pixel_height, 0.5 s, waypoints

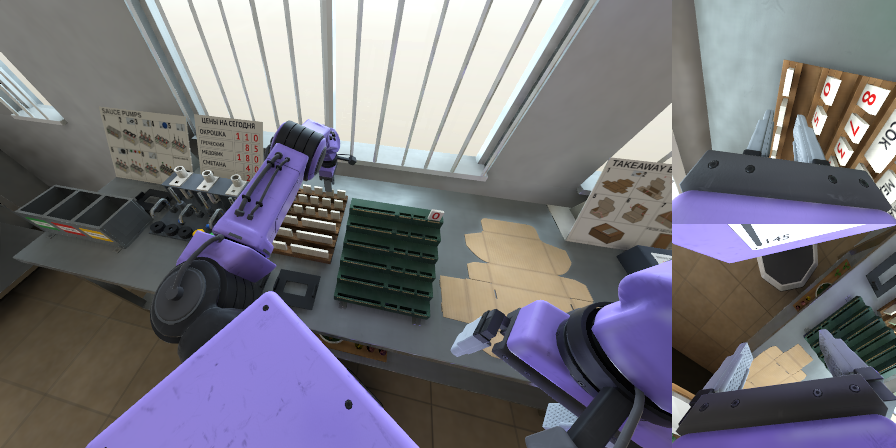R 197 314 24, 0 100 0, -73 0 68, 94. L -25 612 696, 3 99 12, -22 12 -97, 30. Base. Head 43 51. Camera 695, 0 78 63, 100 0 0

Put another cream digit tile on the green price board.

R505377381500500500500 L329190050501501500500 B500500500 E500498
